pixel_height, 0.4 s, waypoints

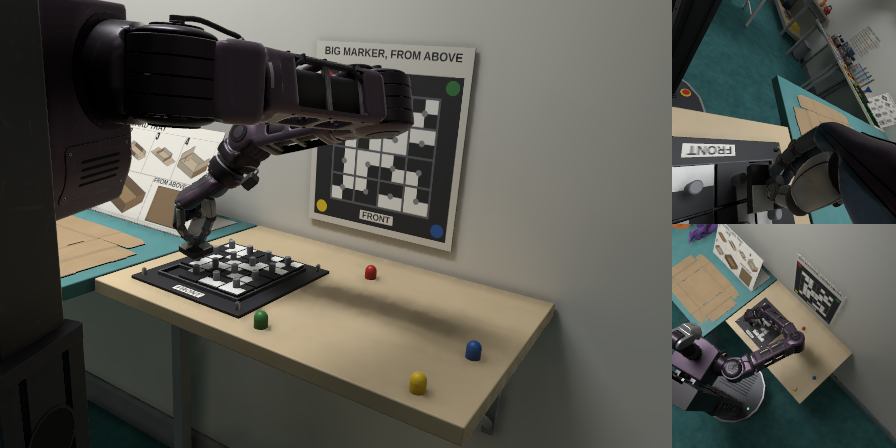R -228 323 961, -1 99 15, -98 2 -20, 5, tips 13 31 104, 20 49 105, 6 48 105, -9 35 50, -18 34 46. Base. Camera 404, 2 28 96, 100 -6 0

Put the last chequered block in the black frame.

R177244060502489501495t501505499i499497499m500498499r501500501l500500500 B500500500
